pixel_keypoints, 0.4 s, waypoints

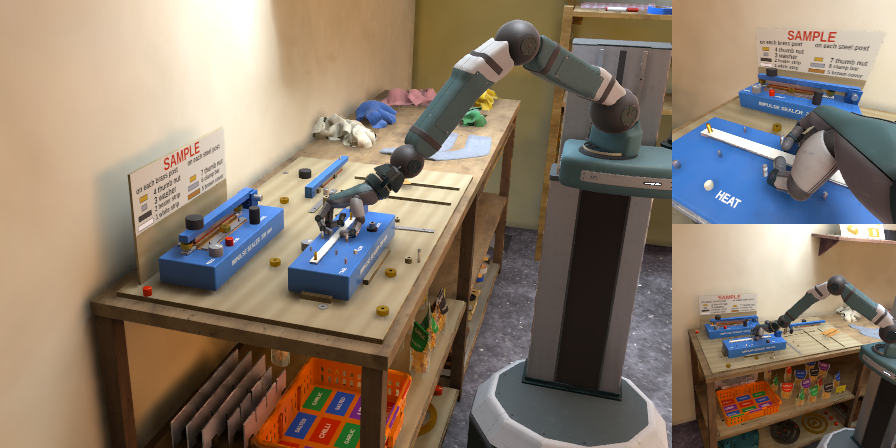R -2 30 1616, -24 94 -25, -95 -18 25, 6, tips 18 31 107, 18 60 108, 6 45 63. Base. Camera 701, 1 -93 -37

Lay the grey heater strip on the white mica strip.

R511439498505517498491513499t500499500i500503500m500498509 B500500500
